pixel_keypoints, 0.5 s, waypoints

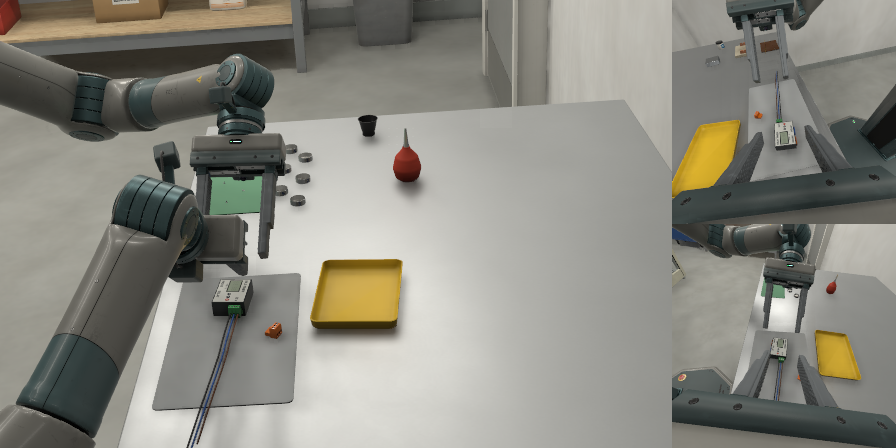R -148 51 1313, 13 23 96, 99 -1 -13, 50. L -143 34 1446, -3 93 -37, -99 2 12, 76. Camera 767, -7 -88 -47

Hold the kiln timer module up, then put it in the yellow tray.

R355530502353560502408560502 L402419499361537499429537498
